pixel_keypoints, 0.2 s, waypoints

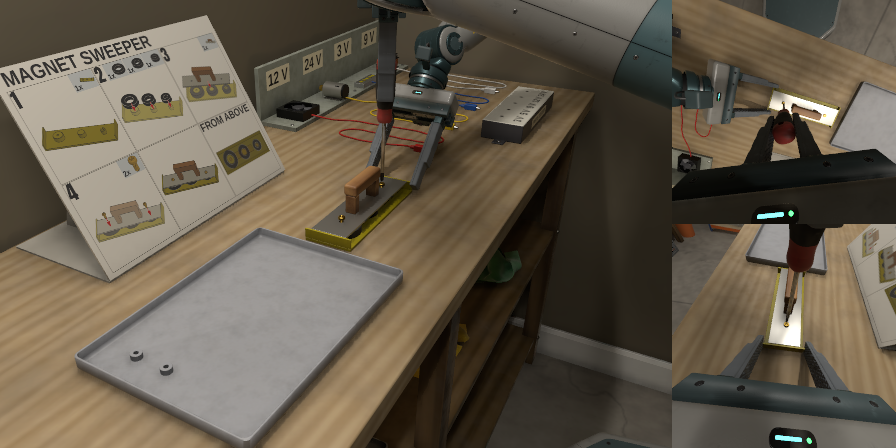R 98 -82 1096, -34 92 -20, -87 -23 43, 75. L 77 -208 982, 0 88 47, -6 47 -88, 32. Camera 473, 0 -88 -48

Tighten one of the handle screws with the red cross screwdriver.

R576336500578435502533421497 L551177500552300516544295484
